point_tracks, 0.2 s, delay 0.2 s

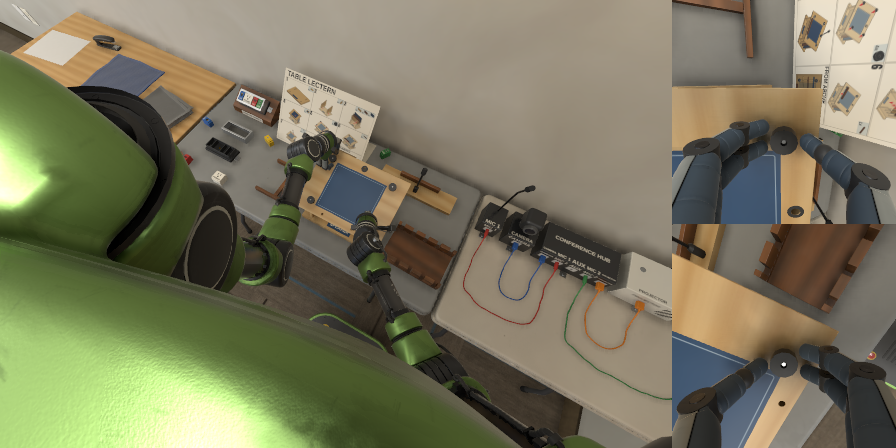R 113 22 978, 18 11 98, 3 99 -12, 31, tips 0 -25 145, 12 24 146, -12 23 146. L -13 -239 1030, 17 11 98, 54 -84 0, 31, tips 0 25 145, 12 -23 147, -12 -23 146. Base. Camera 1792, 0 -41 -91
0: (365.8, 226.0, 0.861)
1: (368.0, 222.1, 0.981)
2: (368.6, 237.1, 0.975)
3: (0.000, -0.025, 0.145)
4: (0.012, 0.024, 0.146)
5: (-0.012, 0.023, 0.146)
10: (324.3, 144.0, 0.913)
11: (335.1, 150.6, 1.030)
12: (327.4, 162.5, 1.030)
13: (0.000, 0.025, 0.145)
14: (0.012, -0.023, 0.147)
15: (-0.012, -0.023, 0.146)
base: (0.000, 0.000, 0.000)

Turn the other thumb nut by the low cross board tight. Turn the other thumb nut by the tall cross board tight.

0: (365.7, 225.9, 0.861)
1: (368.8, 223.9, 0.980)
2: (367.6, 235.0, 0.977)
3: (0.000, -0.019, 0.145)
4: (0.012, 0.016, 0.146)
5: (-0.012, 0.016, 0.146)
10: (324.2, 143.9, 0.913)
11: (334.6, 152.7, 1.030)
12: (327.7, 160.7, 1.031)
13: (0.000, 0.018, 0.145)
14: (0.012, -0.016, 0.147)
15: (-0.012, -0.017, 0.146)
